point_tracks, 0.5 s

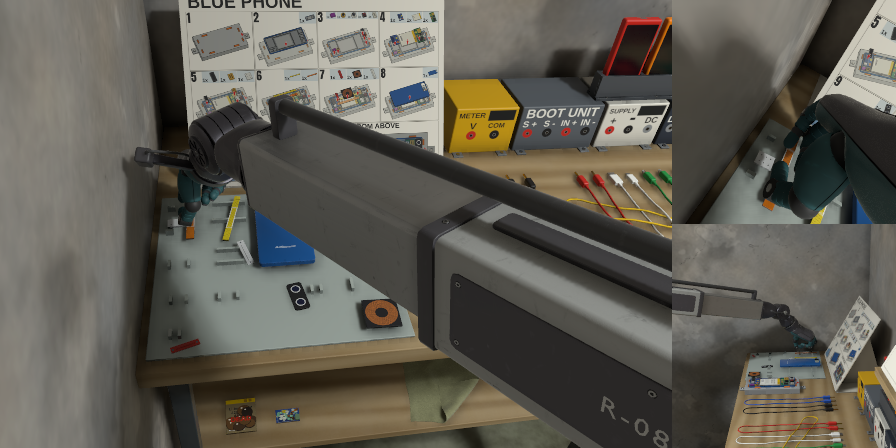R -224 -19 866, -31 76 57, -20 -64 74, 4, tips 18 31 104, 19 64 105, 7 36 86, -9 31 79, -18 32 70. Base. Camera 588, 6 -76 -65
0: (197.6, 142.0, 0.797)
1: (183.0, 215.4, 0.857)
2: (182.8, 205.2, 0.875)
3: (0.018, 0.031, 0.104)
4: (0.019, 0.064, 0.105)
5: (0.007, 0.036, 0.086)
6: (-0.009, 0.031, 0.079)
7: (-0.018, 0.032, 0.070)
base: (0.000, 0.000, 0.000)

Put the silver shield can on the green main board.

0: (192.0, 155.5, 0.810)
1: (178.0, 227.2, 0.869)
2: (177.7, 216.8, 0.887)
4: (0.019, 0.065, 0.105)
5: (0.006, 0.036, 0.087)
6: (-0.009, 0.031, 0.078)
7: (-0.017, 0.032, 0.071)
